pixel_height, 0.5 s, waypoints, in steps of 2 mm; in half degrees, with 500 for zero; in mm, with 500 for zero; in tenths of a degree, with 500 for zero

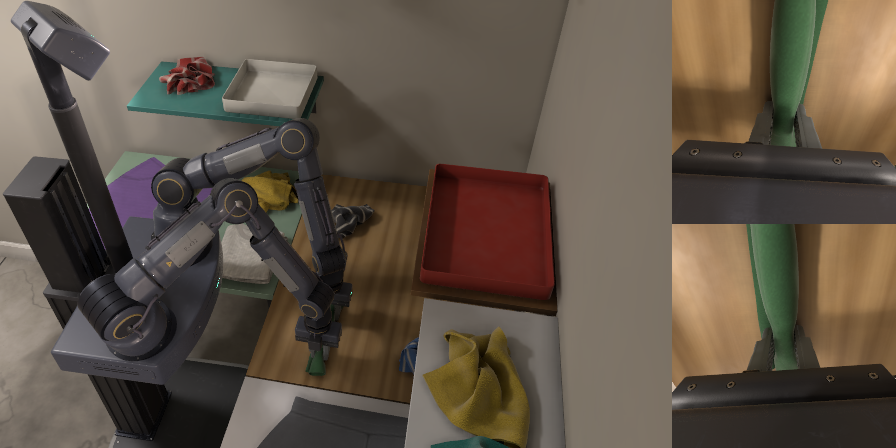R -71 1388 935, 0 100 0, 98 0 -22, 22. L -41 1388 1063, 0 100 0, -98 0 22, 22. Base. Camera 2154, -1 70 72, 100 2 0

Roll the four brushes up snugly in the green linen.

R320352386504500516496 L331312386504500516497 B500500500
